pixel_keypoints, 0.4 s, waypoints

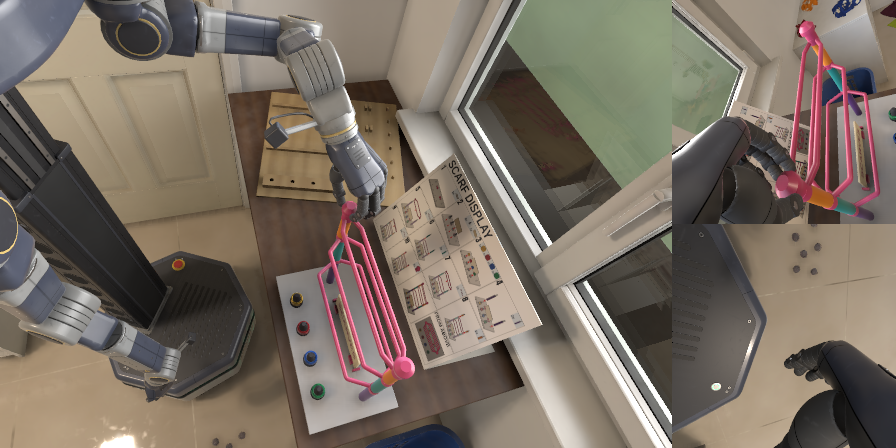R -535 419 1075, -83 0 56, 31 84 45, 96, tips 15 -12 123, 21 106 124, 4 106 125, -13 107 122, -28 104 102. L 23 -30 674, -9 51 85, -71 -63 31, 21, tips 15 -29 124, 22 -65 125, 4 -65 126, -13 -57 121, -27 -59 110. Base. Camera 1656, 12 -51 -85

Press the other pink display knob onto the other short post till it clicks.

R336734500t500500500 L521408500503462501521486499t500501500i500498500m500498500r500498500l500498500
